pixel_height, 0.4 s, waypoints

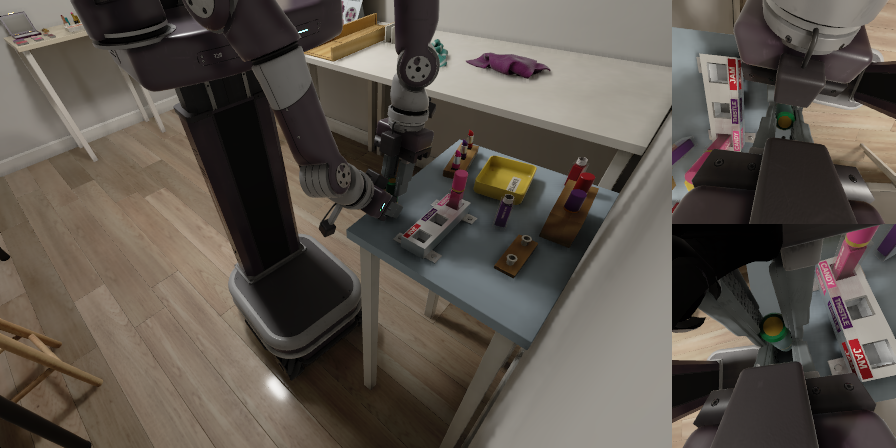R 79 470 543, 52 71 47, 66 1 -75, 24. L 88 421 551, -13 98 -11, -66 0 75, 24. Base. Camera 490, -5 68 73, 100 7 0

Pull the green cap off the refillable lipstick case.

R389206019501501501476 L394176089500499500477 B500500500
